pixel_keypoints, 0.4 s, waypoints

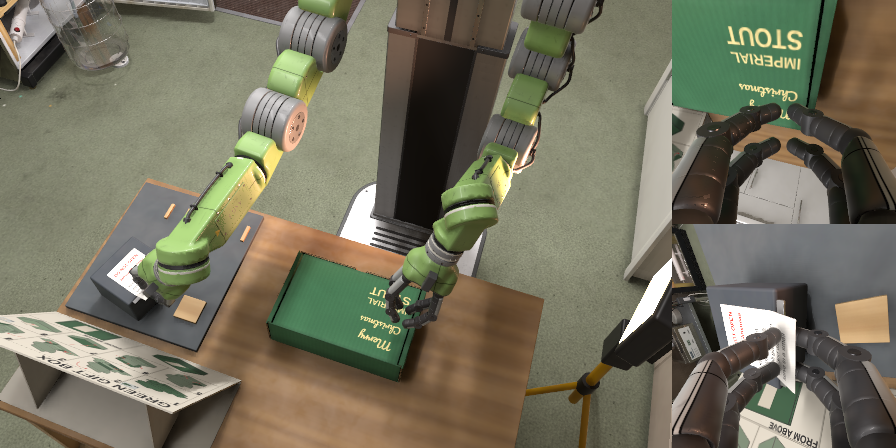R -349 113 1192, -43 23 87, 70 69 16, 4, tips 18 -9 147, 18 11 147, -18 11 147, -18 -12 147. L 122 159 1109, -34 73 59, 90 43 -1, 4, tips 19 10 147, 18 -10 147, -18 -10 147, -18 11 147. Base. Camera 1910, -1 -56 -83

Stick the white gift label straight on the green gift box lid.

R332571500316582500323591499t500504500i500496499m500495499r500504499 L595562500574635500559625500t500500500i500500500m500500500r500500500 B500500500
